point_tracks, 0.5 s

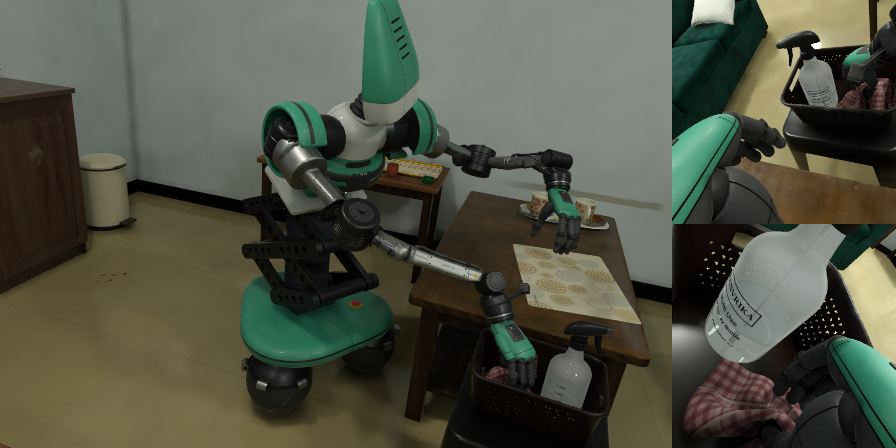R 397 349 1152, -8 92 38, 51 36 -78, 29, tips 15 25 124, 21 68 125, 4 69 125, -12 68 122, -28 70 109. L 550 42 1343, -30 90 30, -27 -38 88, 88, tips 15 5 125, 21 -99 126, 4 -98 125, -12 -99 122, -28 -99 105. Base. Camera 1183, 8 -92 -38
0: (523.3, 333.2, 1.107)
1: (503.4, 371.6, 1.171)
2: (520.3, 384.7, 1.133)
3: (0.015, 0.025, 0.124)
4: (0.021, 0.068, 0.125)
5: (0.004, 0.069, 0.125)
6: (-0.012, 0.068, 0.122)
7: (-0.028, 0.070, 0.109)
10: (565.1, 196.9, 1.306)
11: (532.5, 230.8, 1.390)
12: (558.6, 247.8, 1.295)
13: (0.015, 0.005, 0.125)
14: (0.021, -0.099, 0.126)
15: (0.004, -0.098, 0.125)
16: (-0.012, -0.099, 0.122)
17: (-0.028, -0.099, 0.105)
base: (0.000, 0.000, 0.000)

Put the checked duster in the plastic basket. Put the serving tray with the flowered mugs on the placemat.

0: (529.2, 307.0, 1.083)
1: (508.6, 347.5, 1.148)
2: (526.7, 360.5, 1.108)
3: (0.015, 0.024, 0.124)
4: (0.021, 0.070, 0.125)
5: (0.004, 0.070, 0.125)
6: (-0.012, 0.070, 0.122)
7: (-0.028, 0.072, 0.109)
10: (565.1, 196.8, 1.306)
11: (532.4, 230.7, 1.390)
12: (558.6, 247.8, 1.295)
14: (0.021, -0.099, 0.125)
15: (0.004, -0.099, 0.125)
16: (-0.012, -0.100, 0.122)
